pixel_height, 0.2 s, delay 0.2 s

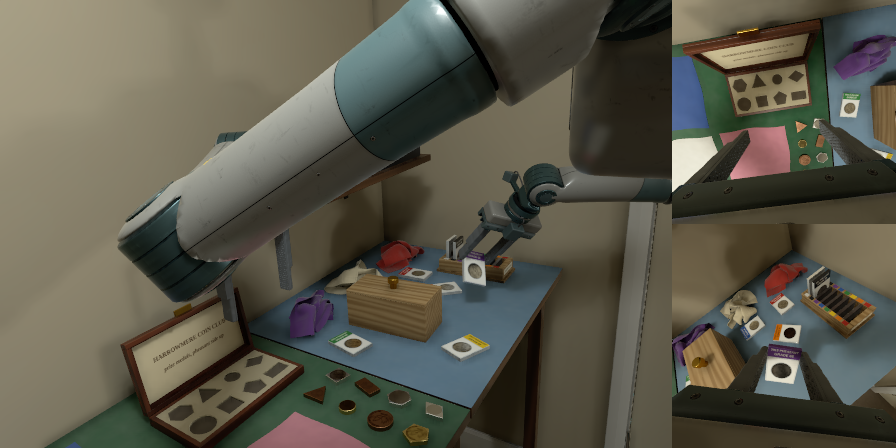R 309 454 1117, -40 77 50, 92 35 18, 59. L -165 372 793, 0 100 0, 60 0 80, 128. Base. Camera 589, -2 30 95, 100 8 0

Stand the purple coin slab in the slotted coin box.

R478242143529478503494 L259296217 B500500500
